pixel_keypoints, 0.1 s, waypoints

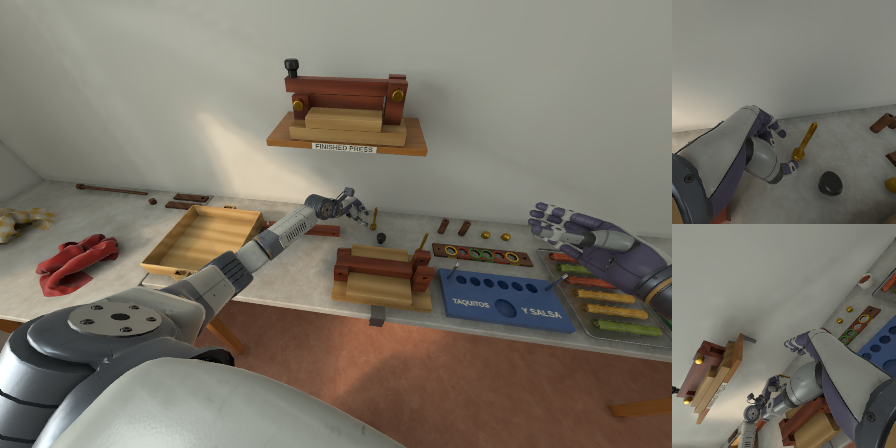R 351 -8 382, -76 -40 52, 65 -32 69, 96, tips 15 -12 123, 21 106 124, 4 106 125, -13 107 122, -28 104 102. L 110 -22 837, 70 57 43, -14 71 -69, 26, tips 15 -19 124, 15 -76 125, 6 -44 74, -10 -40 66, -22 -39 60. Base. Head 26 46. Camera 635, 0 -70 -71

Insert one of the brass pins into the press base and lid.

R805540502 L507461501528498496529483506t500500500i500500500m501500500r500500500l501500499 B500499500
